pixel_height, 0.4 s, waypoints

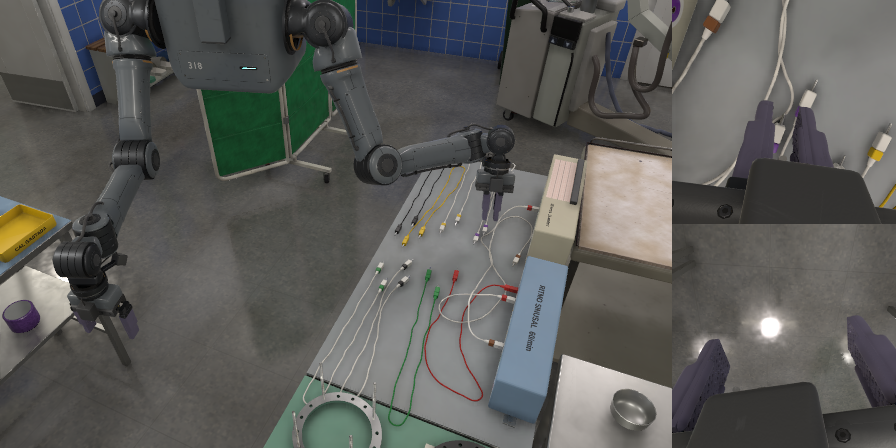R -523 896 725, 0 100 0, -98 0 19, 94. L 394 912 1101, -6 93 -36, -98 0 18, 18. Base. Camera 996, -2 65 76, 100 3 0

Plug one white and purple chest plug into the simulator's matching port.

R110327101500500500500 L489202084497521501500 B500500500
